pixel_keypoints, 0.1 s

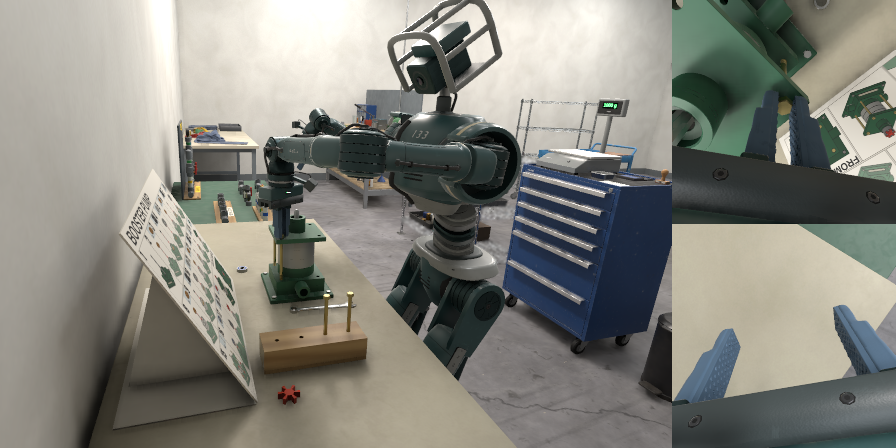R -156 -206 1571, -48 74 47, 47 -24 85, 79. L -138 21 1082, -3 96 28, -63 20 -75, 12. Base. Camera 523, 4 -96 -29

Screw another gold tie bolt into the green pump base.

R472375500450418500464413500 L445440500438513494451508505 B500500500
